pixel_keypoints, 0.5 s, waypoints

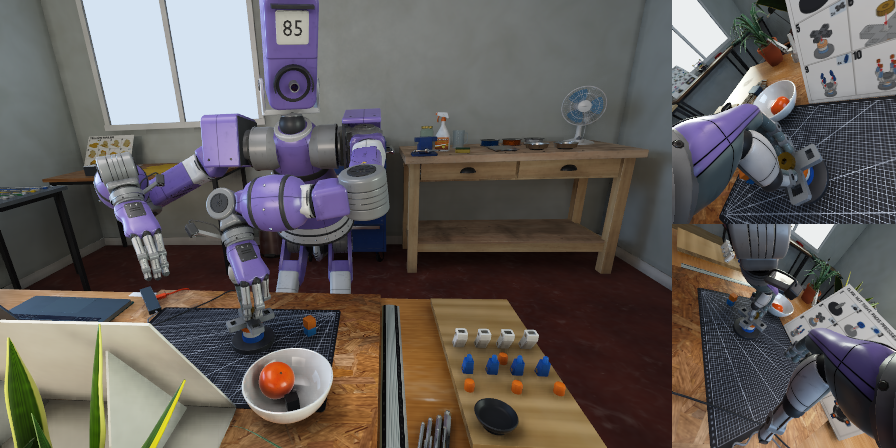R -394 85 778, 4 95 32, 63 22 -74, 96, tips 15 -12 123, 21 106 124, 4 106 125, -13 107 122. L -178 176 727, 2 95 31, -56 -25 79, 25, tips 15 -24 124, 24 -62 126, 6 -66 125, -10 -40 66. Base. Camera 479, -4 -95 -32

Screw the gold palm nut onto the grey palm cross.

R308478501313545500327569500t500500500i500500500m500500500r500500500 L406546500412622493413631510t500492499i499505499m500505499r500500496 B500500500
